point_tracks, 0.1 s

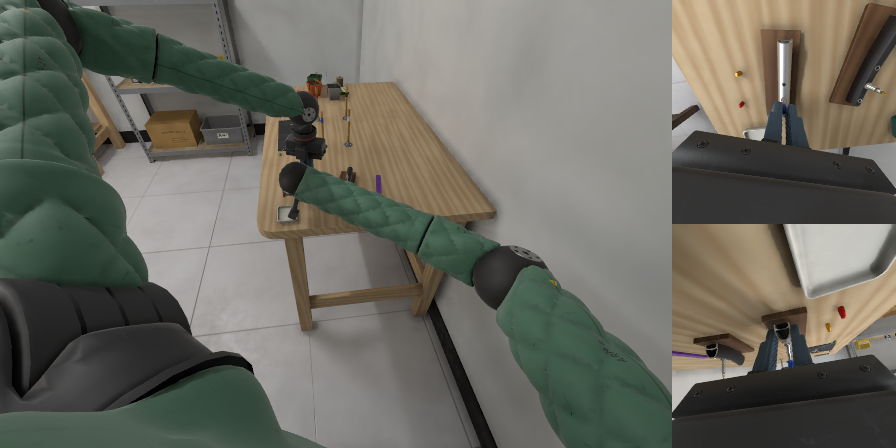R -92 -103 922, 3 4 100, -100 -2 3, 19. L -90 -159 911, -1 71 70, 97 18 -18, 7. Camera 600, 0 -71 -70
0: (300.9, 184.6, 0.802)
1: (312.5, 191.0, 0.922)
2: (300.4, 190.8, 0.923)
10: (304.1, 138.3, 0.827)
11: (310.7, 173.6, 0.909)
12: (302.7, 172.4, 0.914)

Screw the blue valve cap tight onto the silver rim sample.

0: (300.8, 185.0, 0.804)
1: (309.4, 191.4, 0.923)
2: (303.2, 191.3, 0.924)
10: (303.6, 138.4, 0.827)
11: (309.6, 174.4, 0.906)
12: (303.7, 171.7, 0.917)
